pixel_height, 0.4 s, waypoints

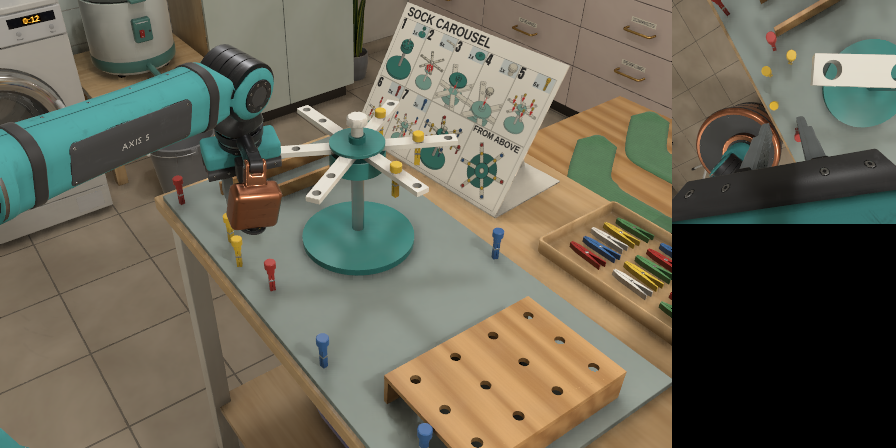R -161 640 912, -6 98 19, 94 -1 34, 35. Camera 807, -2 61 79, 100 3 0

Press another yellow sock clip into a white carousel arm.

R234223109506502503500
